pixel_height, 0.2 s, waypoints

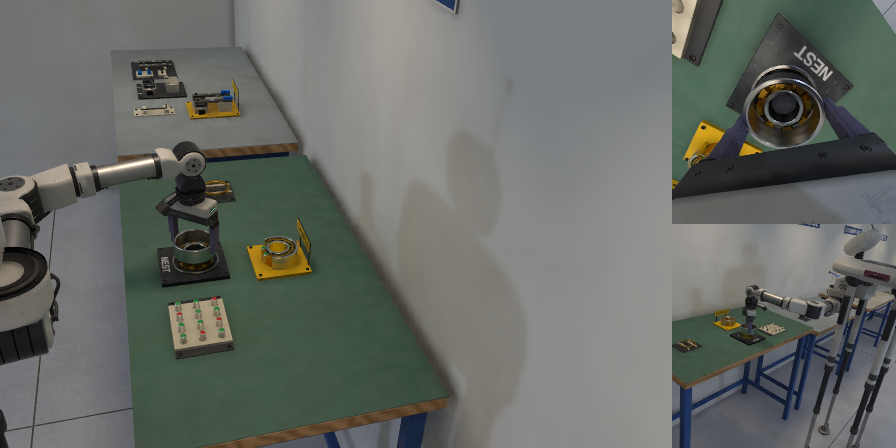R -289 886 1306, 0 100 0, -93 0 38, 99. Base. Camera 955, 3 53 85, 100 -6 0

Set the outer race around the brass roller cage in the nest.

R194247052500500500489 B500500500
